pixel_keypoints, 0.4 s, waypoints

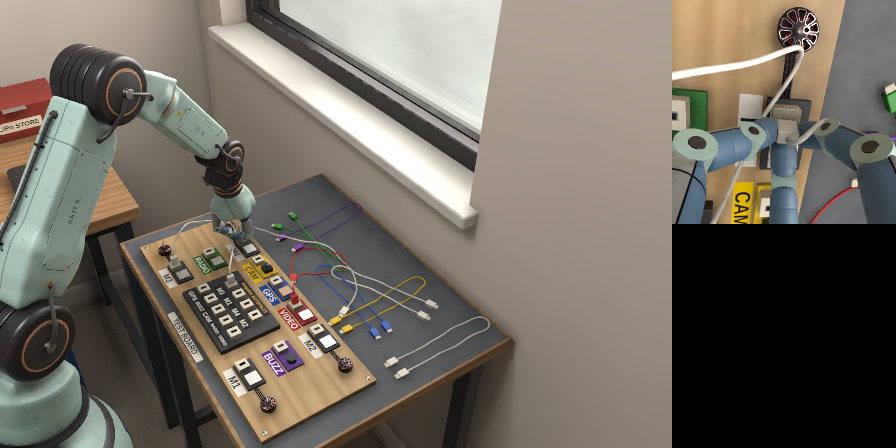R -216 24 1422, 5 65 76, 98 -19 10, 5, tips 0 -12 146, 9 11 146, -4 2 142. Base. Camera 934, 0 -79 -61

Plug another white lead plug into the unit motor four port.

R405457509401517502410515503t500514493i485486489m508495494 B501500500
